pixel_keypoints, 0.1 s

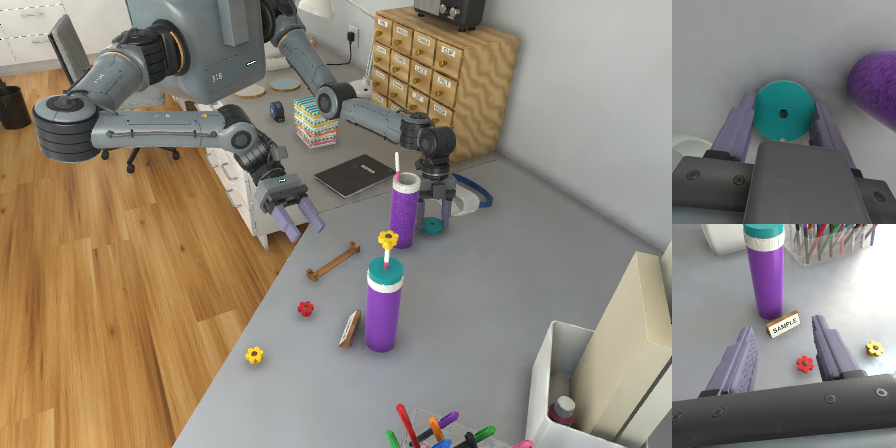R -59 10 911, 56 77 -30, -72 26 -64, 54. L 248 -4 1181, 2 92 38, -100 5 -5, 55. Base. Camera 1567, -1 -80 -61

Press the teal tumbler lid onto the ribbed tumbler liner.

R438439501 L597429500582497500607495500 B500500500
